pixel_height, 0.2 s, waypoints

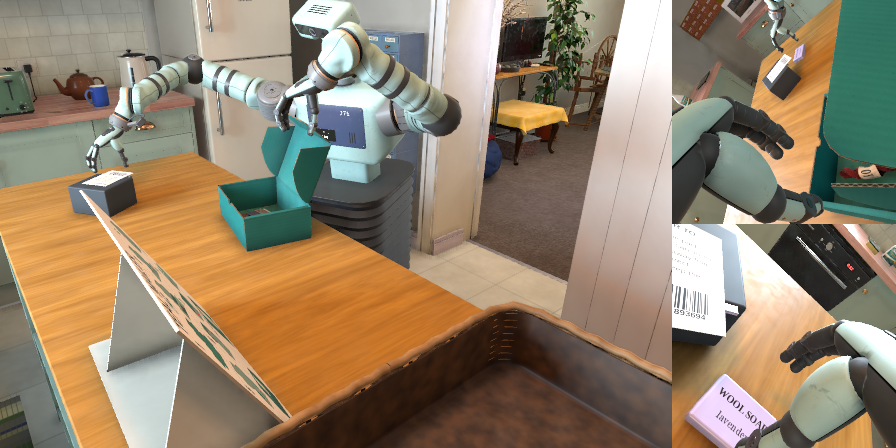R -664 452 1417, 3 100 -6, -85 0 -53, 72, tips 12 -3 104, 18 82 105, 3 82 105. L -84 259 1066, -10 99 2, 92 10 -39, 44, tips 13 -11 105, 18 -67 105, 4 -68 105. Base. Camera 522, -1 41 91, 100 1 0

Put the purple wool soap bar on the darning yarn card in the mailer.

R109165071500500500499t500500500i500501500m500501500 L297127263500500500501t500500500i500500500m500500500 B500500500
